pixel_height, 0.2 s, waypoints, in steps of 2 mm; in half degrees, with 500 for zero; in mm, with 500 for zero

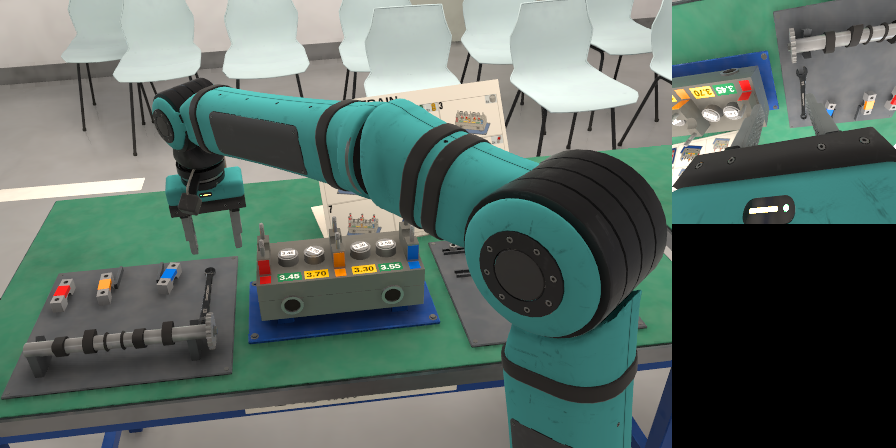R -217 534 816, -1 100 9, -98 1 -20, 58. Camera 1500, -3 53 85, 100 5 0

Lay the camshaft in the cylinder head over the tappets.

R188265469503438502500
